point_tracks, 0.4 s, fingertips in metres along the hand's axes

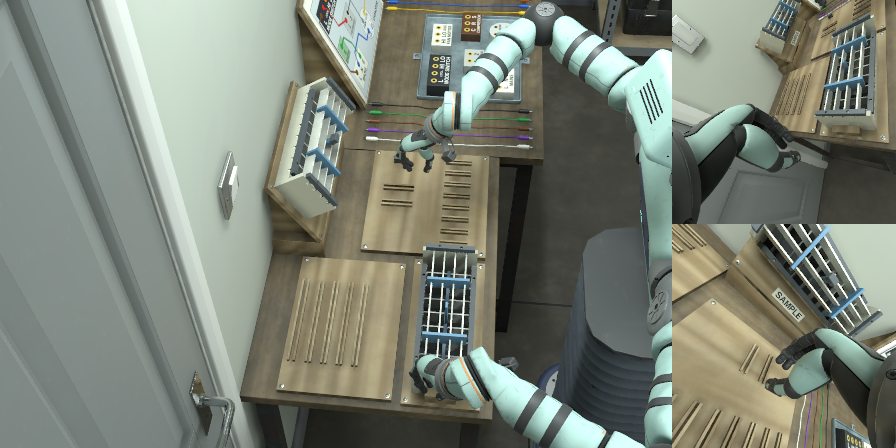R 177 -123 1929, 17 61 78, -93 -17 33, 24, tips 13 21 105, 17 57 106, 4 58 105. L 165 280 1500, 6 64 77, 67 54 -51, 14, tips 13 -26 104, 18 -53 106, 3 -53 106. Base. Camera 1523, -6 -64 -76
0: (411.0, 127.9, 1.836)
1: (426.5, 167.6, 1.921)
2: (407.0, 164.6, 1.936)
3 thumb: (0.013, 0.021, 0.105)
4 index: (0.017, 0.057, 0.106)
5 middle: (0.004, 0.058, 0.105)
10: (434.5, 351.3, 1.408)
11: (440.2, 395.5, 1.491)
12: (425.5, 382.6, 1.509)
13 thumb: (0.013, -0.026, 0.104)
14 index: (0.018, -0.053, 0.106)
15 middle: (0.003, -0.053, 0.106)
base: (0.000, 0.000, 0.000)

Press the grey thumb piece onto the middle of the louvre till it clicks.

0: (407.6, 116.9, 1.857)
1: (420.3, 159.2, 1.940)
2: (403.4, 151.9, 1.960)
4 index: (0.017, 0.058, 0.106)
10: (434.5, 351.2, 1.408)
11: (440.2, 395.4, 1.491)
12: (425.5, 382.5, 1.509)
14 index: (0.018, -0.053, 0.105)
15 middle: (0.003, -0.052, 0.105)
